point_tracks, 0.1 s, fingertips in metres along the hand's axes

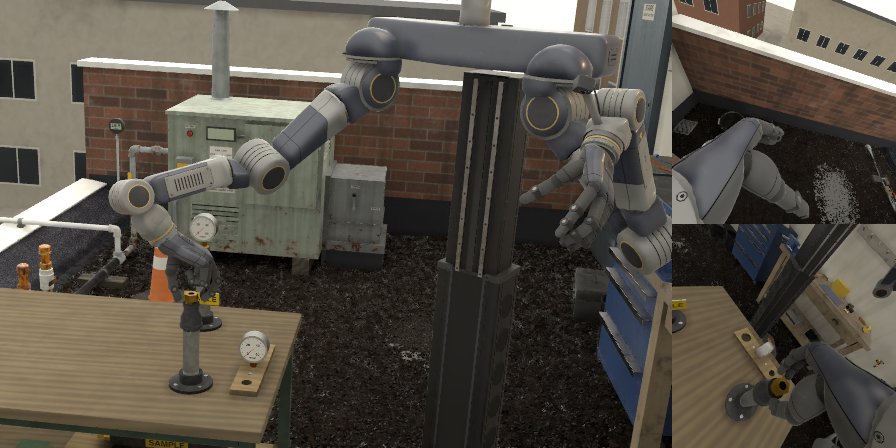R -288 139 1613, -6 96 28, 95 -3 30, 36, tips 15 21 124, 23 72 125, 6 72 125, -10 40 66, -21 39 60. L 315 -14 1221, -78 62 10, -26 -47 84, 96, tips 15 12 123, 21 -106 124, 4 -106 125, -13 -107 122, -28 -104 102. Base. Camera 803, 5 -96 -28
0: (190.6, 235.6, 1.579)
1: (175.8, 293.9, 1.605)
2: (204.4, 292.2, 1.622)
3 thumb: (0.015, 0.021, 0.124)
4 index: (0.023, 0.072, 0.125)
5 middle: (0.006, 0.072, 0.125)
6 ring: (-0.010, 0.040, 0.066)
7 little: (-0.021, 0.039, 0.060)
10: (609.3, 164.3, 1.210)
11: (526.5, 197.0, 1.270)
12: (563.7, 232.4, 1.173)
13 thumb: (0.015, 0.012, 0.123)
14 index: (0.021, -0.106, 0.124)
15 middle: (0.004, -0.106, 0.125)
16 ring: (-0.013, -0.107, 0.122)
17 little: (-0.028, -0.104, 0.102)
base: (0.000, 0.000, 0.000)

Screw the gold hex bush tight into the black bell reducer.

0: (190.6, 235.7, 1.580)
1: (176.1, 294.1, 1.605)
2: (204.4, 292.3, 1.623)
10: (609.0, 163.9, 1.210)
11: (526.3, 196.5, 1.271)
12: (563.4, 232.0, 1.173)
